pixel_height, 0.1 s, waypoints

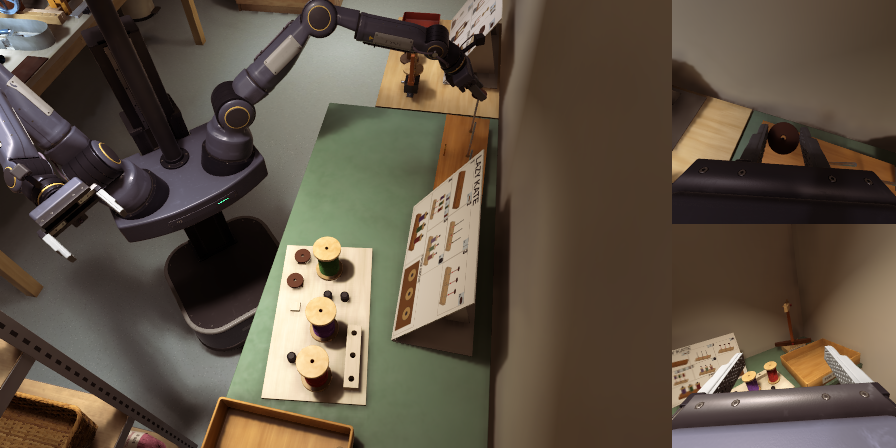R -498 689 505, 78 7 -62, -63 9 -77, 110. L 370 893 1118, 66 75 1, 0 0 -100, 43. Camera 1089, -5 81 59, 100 6 0

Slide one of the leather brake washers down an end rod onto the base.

R093232400500500500500 L479091195500501500490
